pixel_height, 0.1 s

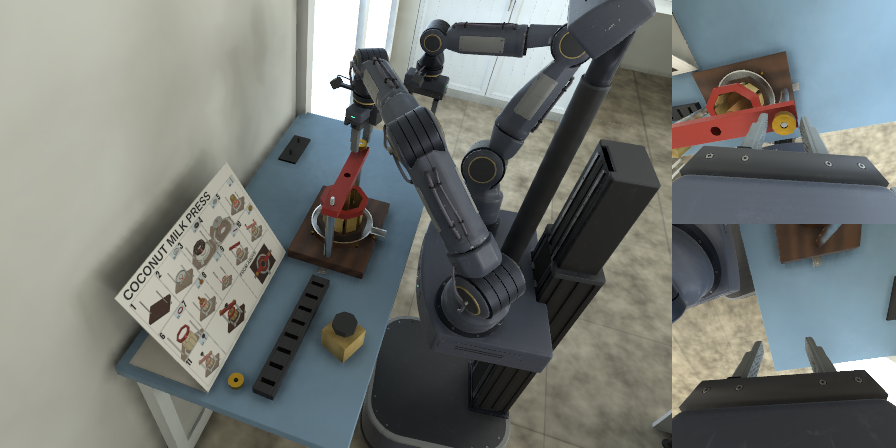R 284 751 1173, 0 100 -1, -92 0 40, 60. L 118 771 1056, 0 100 -1, 58 1 81, 46. Base. Camera 1005, 5 72 70, 100 -7 0

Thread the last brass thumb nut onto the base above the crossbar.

R418114255500500500501 L360139243501500500500 B500500500
